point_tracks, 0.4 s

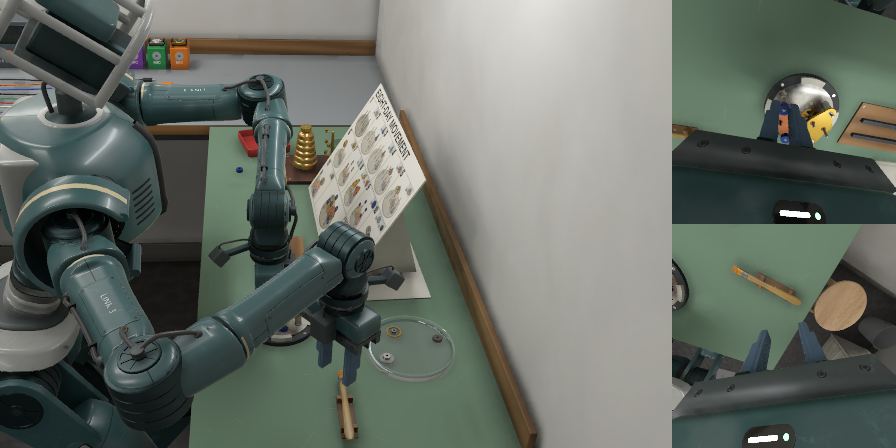R 2 208 1133, -5 83 55, 70 42 -57, 40. L -117 152 1362, -5 83 55, -9 -55 83, 14. Base. Camera 935, 5 -84 -55
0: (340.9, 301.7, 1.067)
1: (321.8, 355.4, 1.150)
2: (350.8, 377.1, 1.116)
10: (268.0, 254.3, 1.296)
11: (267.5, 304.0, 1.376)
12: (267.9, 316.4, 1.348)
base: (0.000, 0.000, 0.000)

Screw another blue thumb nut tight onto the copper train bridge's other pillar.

10: (268.0, 254.3, 1.296)
11: (272.4, 307.9, 1.367)
12: (262.9, 312.4, 1.356)
